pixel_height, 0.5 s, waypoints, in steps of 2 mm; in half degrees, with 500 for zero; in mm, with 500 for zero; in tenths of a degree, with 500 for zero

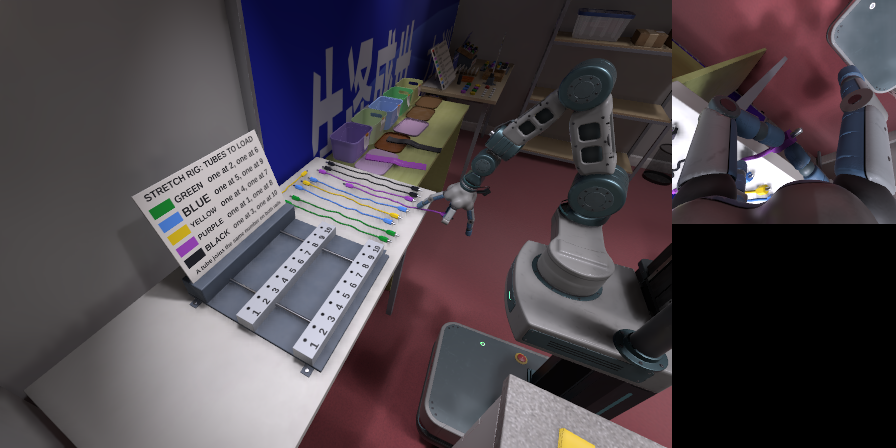R 401 719 857, -22 97 13, -49 0 -87, 8, tips 0 -13 127, 98 0 156, 0 14 127, -98 0 155. Base. Camera 1515, 1 66 75, 100 -1 0

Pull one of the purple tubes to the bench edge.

R443217399500500500523t500487500i524500485m500511500r475500483 B500500500
